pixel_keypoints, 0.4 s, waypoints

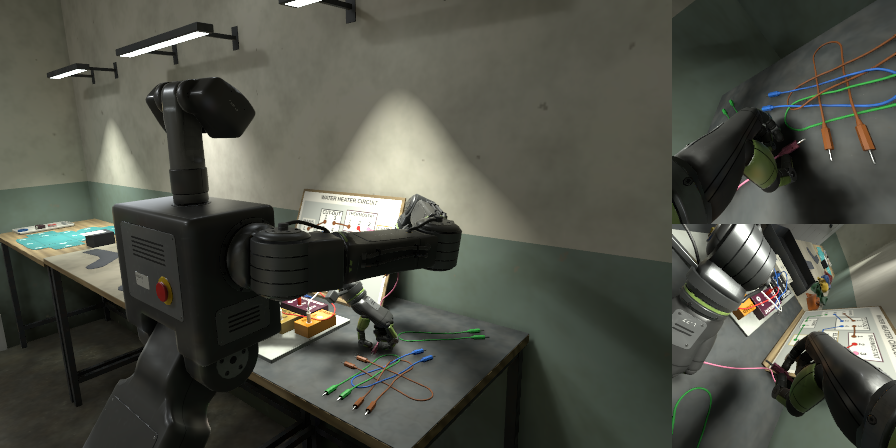R 151 136 1265, 17 90 41, -85 -8 53, 1, tips 20 34 106, 19 55 108, 7 45 63, -10 43 56, -22 42 51. L 107 324 1158, 4 98 21, -94 -4 34, 12, tips 17 -28 107, 17 -66 108, 6 -43 74, -10 -40 67, -22 -39 59. Base. Camera 564, -4 -98 -21

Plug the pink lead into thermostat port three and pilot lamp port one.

R547514500554571502550570498t499509495i502492495m500500500r500499500l500500500 L539624502532687503547691500t501501500i500500500m500500500r500500500l500500500 B500500500
